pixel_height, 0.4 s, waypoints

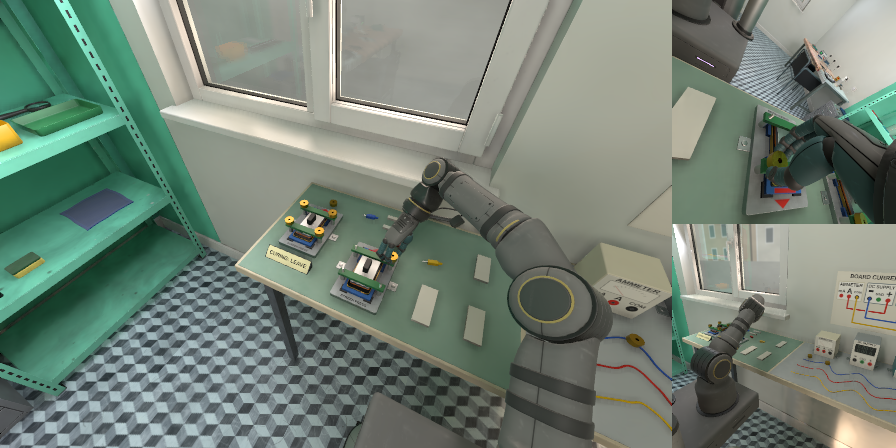R 140 526 406, 0 100 0, -85 0 -52, 19, tips 12 23 104, 18 54 105, 3 54 105. Base. Head 26 45. Camera 592, 0 71 70, 100 0 0

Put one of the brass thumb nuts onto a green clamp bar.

R392256064500500500485t502512497i499493498m500495499 E499500
